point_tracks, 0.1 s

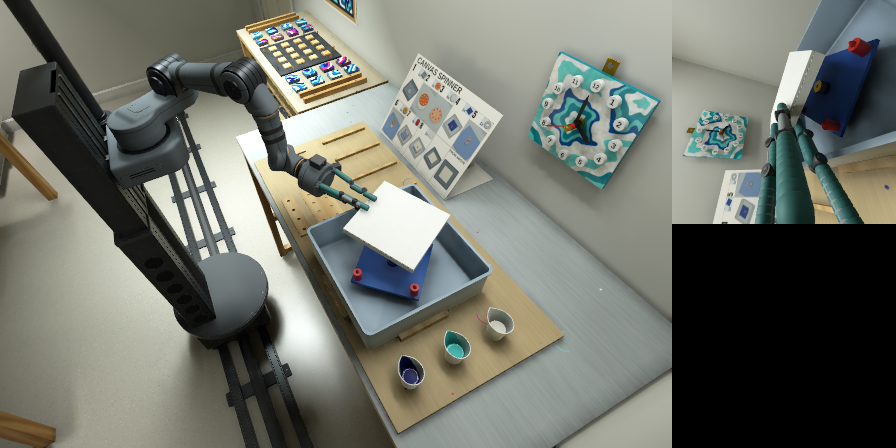R 83 -51 995, 82 48 -33, -51 86 -2, 28. Base. Camera 1737, -9 -63 -77
0: (329.7, 183.5, 1.035)
1: (371.2, 195.8, 0.996)
2: (362.1, 211.3, 0.995)
base: (0.000, 0.000, 0.000)

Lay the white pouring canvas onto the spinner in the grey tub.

0: (323.3, 197.6, 0.995)
1: (367.9, 208.2, 0.968)
2: (361.3, 222.6, 0.965)
